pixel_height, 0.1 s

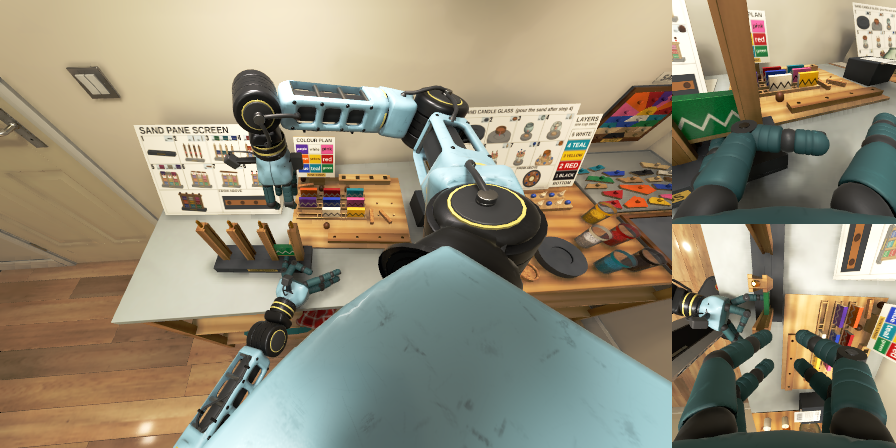R -116 392 344, 1 100 4, -4 -4 100, 23, tips 19 -20 131, 19 20 131, -19 19 131, -19 -20 131. L -78 598 278, 34 17 92, 94 0 -35, 54, tips 19 92 115, 19 22 85, -19 -74 127, -19 92 115. Base. Head -49 55. Camera 660, 0 82 57, 100 0 0

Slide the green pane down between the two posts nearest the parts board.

R307188238497501500499t500499500i500500500m500500500r500499500 L308263061500500500501t500500500i500500500m500503503r500500500 B500500500
